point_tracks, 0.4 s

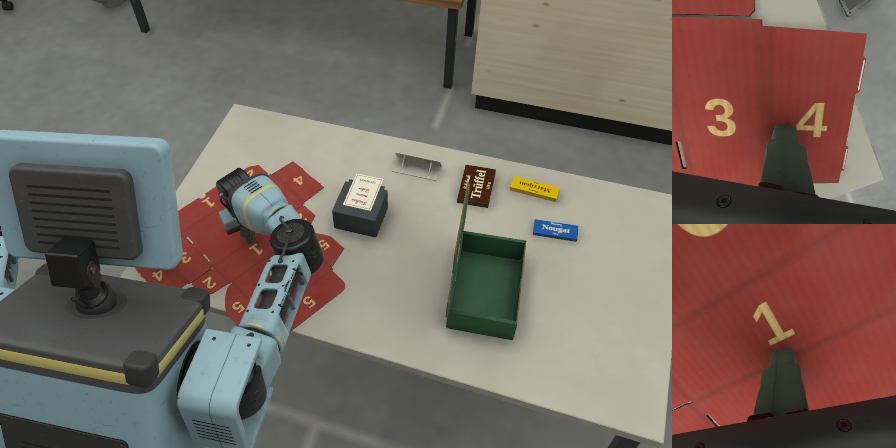R -228 37 1814, 8 61 79, -90 38 -21, 0. L -453 104 1783, 7 61 79, -87 42 -25, 0. Base. Camera 1445, -7 -62 -78
0: (240.8, 208.5, 1.720)
1: (252.7, 235.6, 1.816)
2: (245.7, 238.5, 1.812)
10: (148.4, 235.2, 1.689)
11: (158.0, 264.5, 1.781)
12: (165.2, 261.2, 1.786)
base: (0.000, 0.000, 0.000)

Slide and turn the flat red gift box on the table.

0: (240.7, 209.2, 1.724)
1: (252.3, 235.9, 1.821)
2: (245.4, 238.9, 1.816)
10: (149.6, 241.4, 1.683)
11: (159.0, 271.0, 1.774)
12: (166.0, 267.3, 1.779)
